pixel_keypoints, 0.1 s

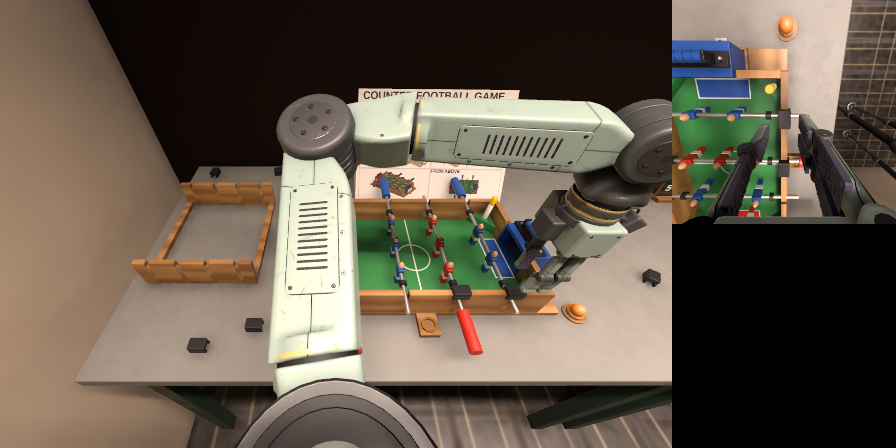R 334 82 476, 0 69 72, 0 72 -69, 36. Base. Head 0 46. Camera 548, 0 -69 -72

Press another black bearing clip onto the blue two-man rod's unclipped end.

R737497502 B500492500 E500500
